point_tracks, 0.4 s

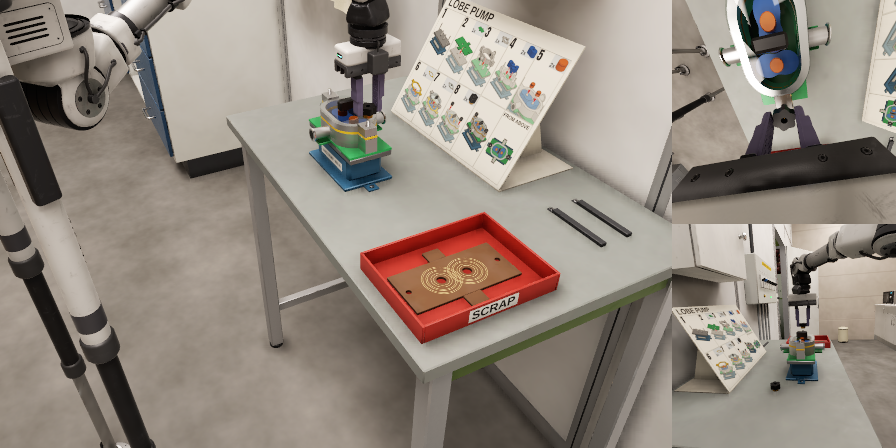R 59 -219 1090, 3 81 58, 88 -30 37, 30. Camera 633, -3 -81 -58
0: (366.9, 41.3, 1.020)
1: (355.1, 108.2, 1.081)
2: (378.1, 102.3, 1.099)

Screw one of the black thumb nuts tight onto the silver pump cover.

0: (367.0, 50.0, 1.029)
1: (361.9, 114.2, 1.096)
2: (371.7, 111.7, 1.103)
